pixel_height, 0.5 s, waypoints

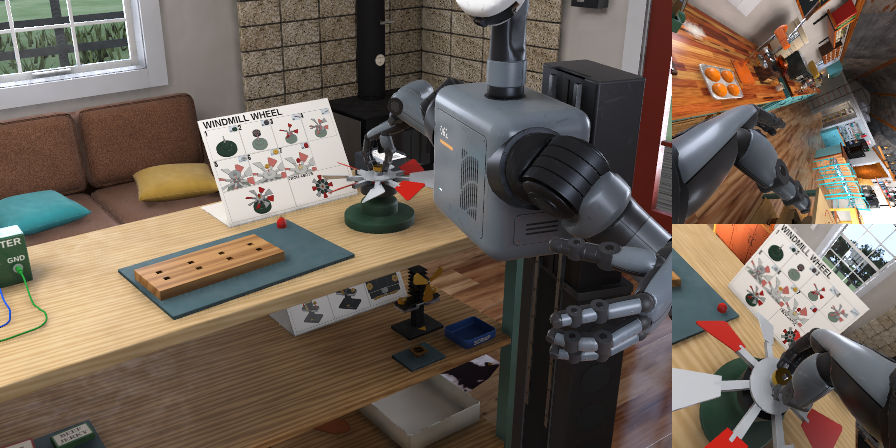R 95 616 1910, 0 100 -1, -75 0 66, 22, tips 16 29 123, 25 68 124, 6 67 124, -13 42 56. L 224 364 708, -98 1 22, 20 -34 92, 96, tips 17 13 122, 29 -106 124, 6 -107 125, -18 -107 121. Base. Camera 772, -1 38 93, 100 3 0

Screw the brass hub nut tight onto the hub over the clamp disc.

R378165155500614499485t503515495i499491498m500494498r500500500 L561283408500500500500 B500500500
